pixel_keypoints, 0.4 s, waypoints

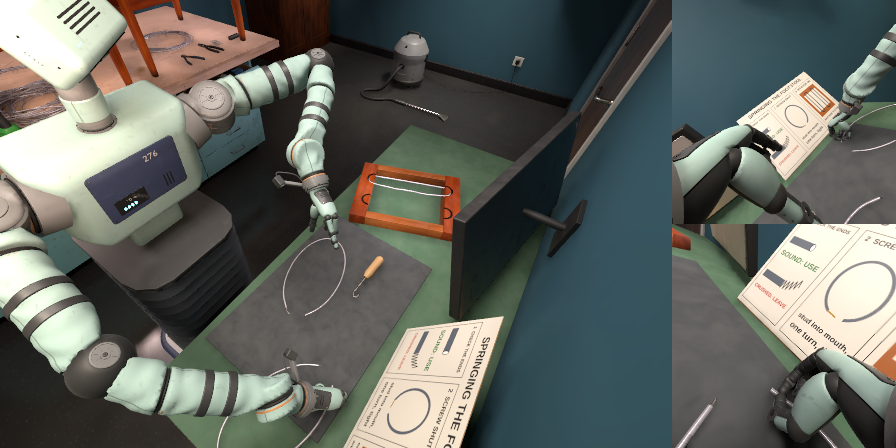R -9 398 752, 6 38 92, 97 18 -14, 0, tips 15 31 90, 16 43 91, 5 36 61. L -29 31 768, -4 88 47, -63 -39 67, 60, tips 12 10 103, 13 -88 104, 5 -37 63. Base. Camera 834, 1 -65 -76

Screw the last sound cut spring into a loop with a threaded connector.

R491758502491747502499750502t503522484i505479482m500500495 L488449500476507503498529497t500500500i500498499m500500500 B500500500
